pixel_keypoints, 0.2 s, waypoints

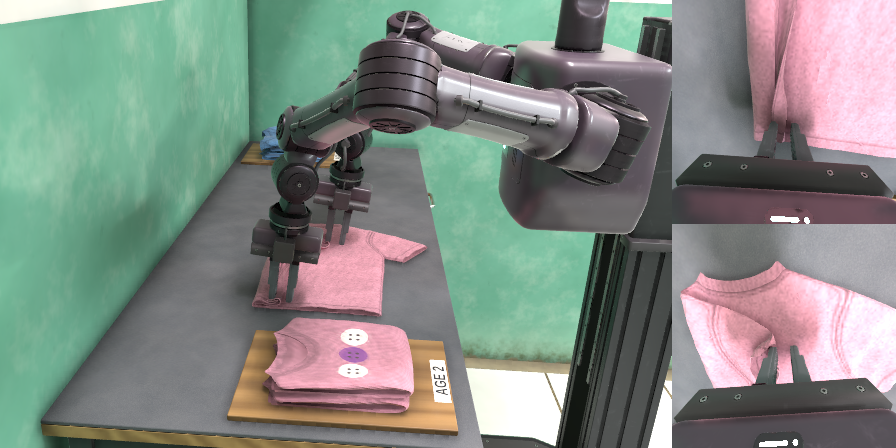R -1 27 1347, -16 91 37, 98 18 -3, 18. L -93 117 1110, -13 92 37, 99 15 -3, 18. Base. Camera 1317, 3 -93 -37

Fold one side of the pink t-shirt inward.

R511437500495516500513520500 L452505500458603499439600500 B500500500
